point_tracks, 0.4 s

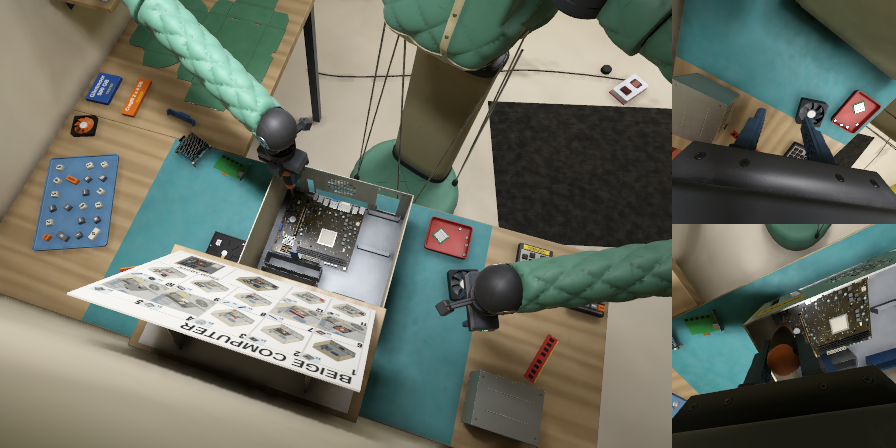R -123 -124 1077, 1 35 94, 90 41 -16, 32. L 287 188 926, 1 36 93, 0 -93 36, 50. Base. Camera 1138, -1 -36 -93
0: (280.6, 150.2, 0.964)
1: (277.8, 170.3, 1.081)
2: (295.7, 178.2, 1.073)
10: (483.3, 298.2, 0.814)
11: (464.1, 292.8, 0.938)
12: (467.6, 325.0, 0.913)
base: (0.000, 0.000, 0.000)

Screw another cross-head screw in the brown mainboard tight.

0: (279.8, 149.4, 0.968)
1: (285.8, 170.0, 1.084)
2: (286.9, 177.1, 1.076)
10: (483.1, 298.1, 0.814)
11: (463.9, 292.7, 0.938)
12: (467.4, 324.9, 0.913)
